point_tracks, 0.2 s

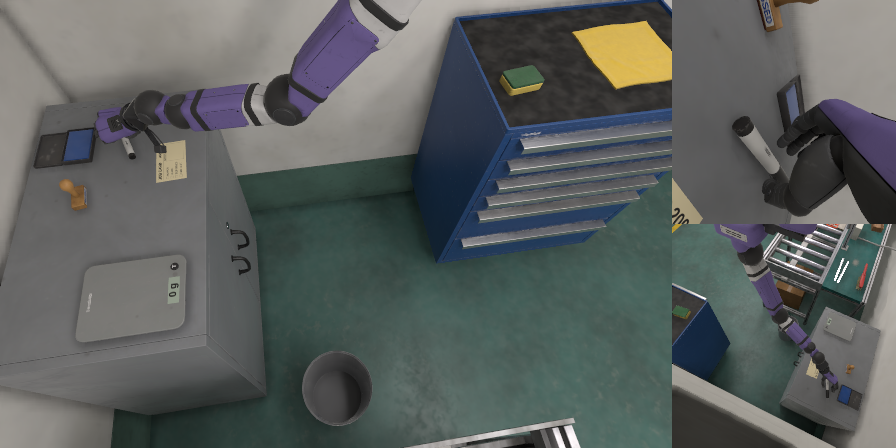R -564 -234 1086, -27 -11 96, -93 28 -23, 40, tips 15 20 122, 21 75 123, 4 75 123, -12 76 120, -28 78 107. Camera 1762, 0 -49 -87
0: (109.7, 129.5, 0.971)
1: (133.3, 131.6, 1.093)
2: (109.5, 136.9, 1.080)
3: (0.015, 0.020, 0.122)
4: (0.021, 0.075, 0.123)
5: (0.004, 0.075, 0.123)
6: (-0.012, 0.076, 0.120)
7: (-0.028, 0.078, 0.107)

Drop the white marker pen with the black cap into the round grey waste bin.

0: (110.7, 131.1, 0.976)
1: (134.0, 133.0, 1.097)
2: (110.5, 138.3, 1.084)
5: (0.004, 0.075, 0.122)
